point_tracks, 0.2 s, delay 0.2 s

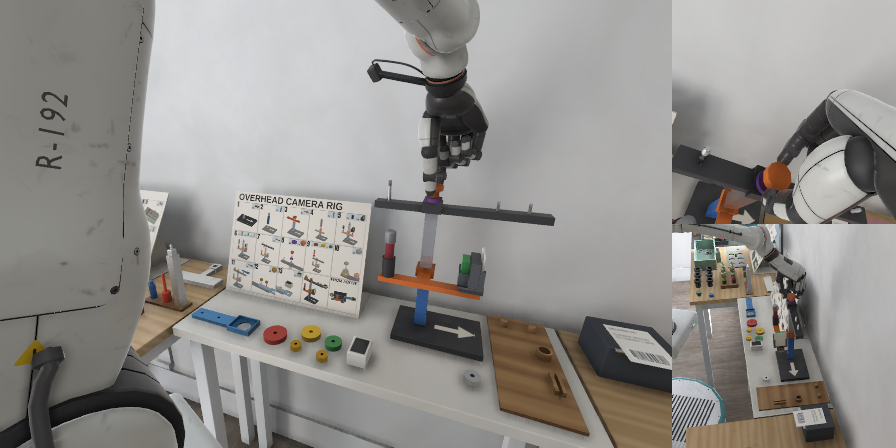R 210 -86 631, 0 95 31, 57 -25 78, 19, tips 22 38 177, 22 94 178, 10 63 99, -14 58 89, -31 58 80. Camera 481, 1 -95 -31
0: (441.1, 122.2, 0.594)
1: (431.7, 183.7, 0.616)
2: (437.4, 181.0, 0.647)
3: (0.022, 0.038, 0.177)
4: (0.022, 0.094, 0.178)
5: (0.010, 0.063, 0.099)
6: (-0.014, 0.058, 0.089)
7: (-0.031, 0.058, 0.080)

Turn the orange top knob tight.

0: (440.7, 122.0, 0.594)
1: (431.6, 183.3, 0.618)
2: (436.8, 180.9, 0.645)
3: (0.001, 0.043, 0.177)
4: (0.042, 0.090, 0.178)
7: (-0.030, 0.058, 0.080)
